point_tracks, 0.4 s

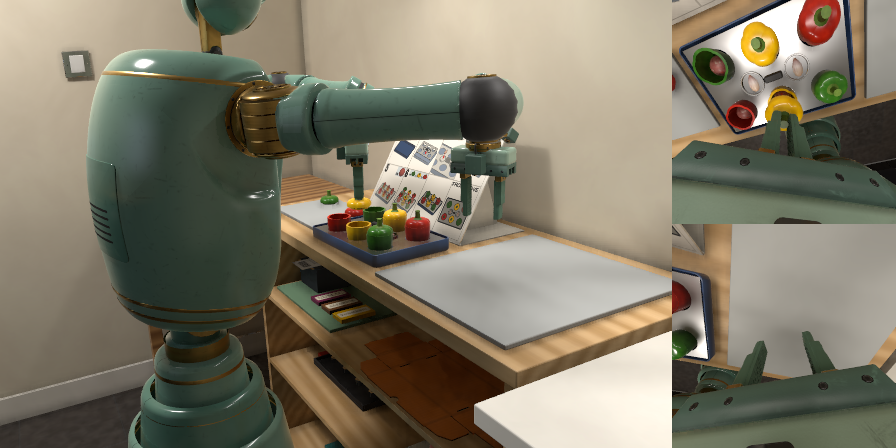R 277 -25 1171, 5 96 27, 81 12 -57, 51. L 51 -71 1385, 5 96 27, -7 28 -96, 11. Base. Camera 1244, -6 -96 -27
0: (482.2, 146.8, 1.138)
1: (464.0, 207.8, 1.191)
2: (499.2, 211.8, 1.151)
10: (355.8, 137.6, 1.352)
11: (357.7, 192.7, 1.370)
12: (358.2, 189.6, 1.399)
base: (0.000, 0.000, 0.000)

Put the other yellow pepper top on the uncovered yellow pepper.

0: (482.2, 146.8, 1.139)
1: (464.0, 207.9, 1.191)
2: (499.2, 211.9, 1.151)
10: (355.1, 153.6, 1.363)
11: (357.2, 207.8, 1.383)
12: (357.7, 204.6, 1.410)
